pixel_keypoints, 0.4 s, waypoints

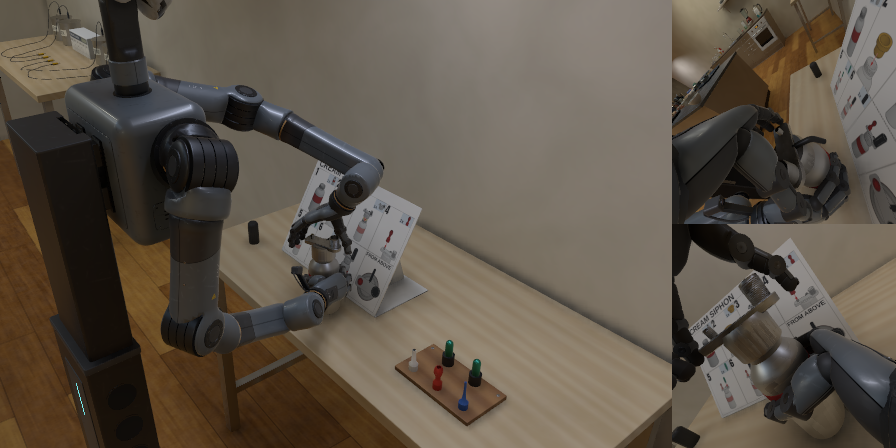R -34 129 1652, -31 -18 93, 94 -17 28, 64, tips 16 5 123, 27 84 125, 6 85 124, -16 89 121. L -32 51 1585, 1 89 47, 89 20 -40, 96, tips 17 20 118, 30 -114 119, 6 -115 120, -19 -114 117. Base. Camera 1010, -1 -87 -49

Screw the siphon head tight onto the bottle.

R500593500473577501498570499t503528499i500486500m500493499r501493500 L484463501508521527464535476t500501499i500500500m500500500r500500501 B500500500
